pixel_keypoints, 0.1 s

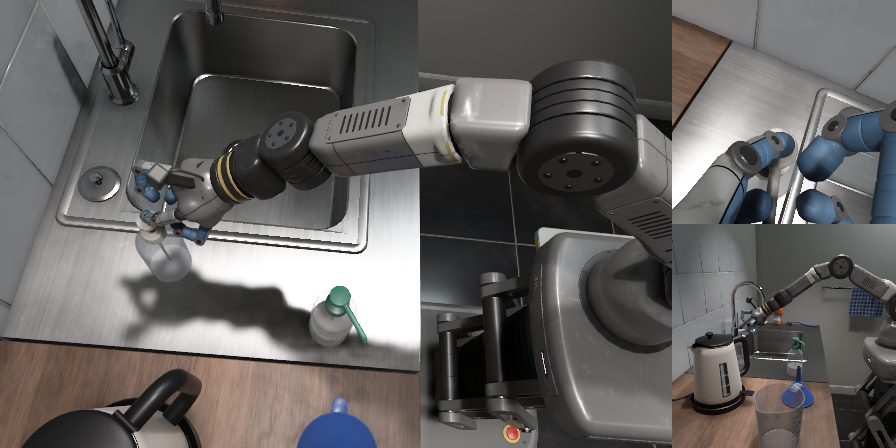R -238 -12 642, -86 29 41, 15 -63 76, 6, tips 0 0 123, 19 0 91, 0 20 91, -19 0 91. Camera 1681, 10 -42 -90

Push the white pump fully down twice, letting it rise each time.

R387449523311503520322481524t500500500i500500501m500500500r500500501
